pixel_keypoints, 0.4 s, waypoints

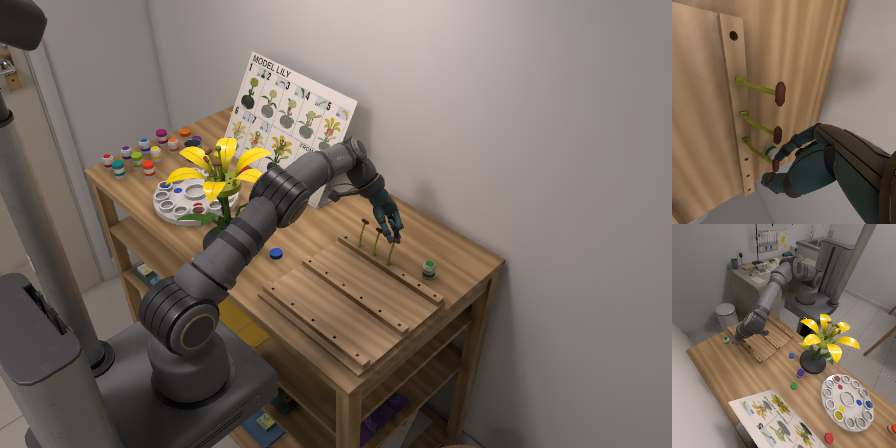R 134 31 1400, 29 92 -26, 58 5 81, 6, tips 18 24 105, 18 57 106, 5 28 64. Base. Camera 1022, 0 -77 -64

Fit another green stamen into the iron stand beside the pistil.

R542447500556518502560519498t500510498i500495499m500500500 B500500500
